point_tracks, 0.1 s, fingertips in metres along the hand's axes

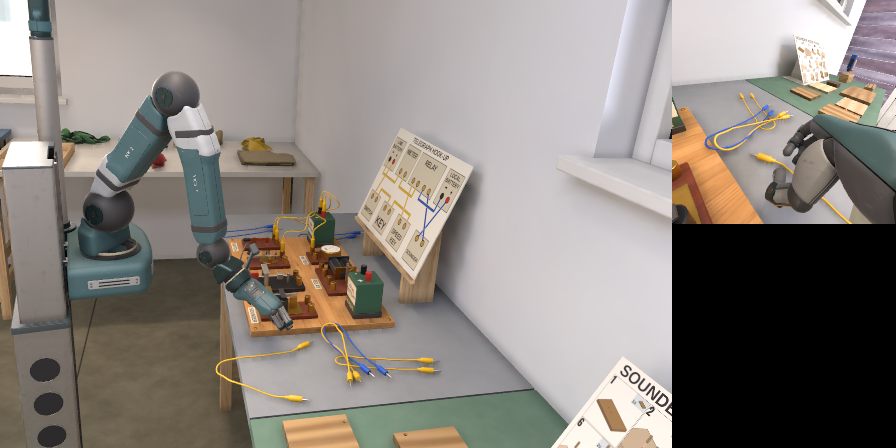R -126 238 1409, 36 73 58, 62 28 -73, 12, tips 17 28 106, 18 66 108, 7 43 74. Base. Camera 755, 7 -94 -33
0: (259.5, 290.0, 1.339)
1: (277.8, 321.3, 1.421)
2: (285.2, 326.7, 1.397)
3 thumb: (0.017, 0.028, 0.106)
4 index: (0.018, 0.066, 0.108)
5 middle: (0.007, 0.043, 0.074)
base: (0.000, 0.000, 0.000)

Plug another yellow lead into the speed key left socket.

0: (259.1, 291.4, 1.341)
1: (277.4, 322.7, 1.423)
2: (284.8, 328.1, 1.399)
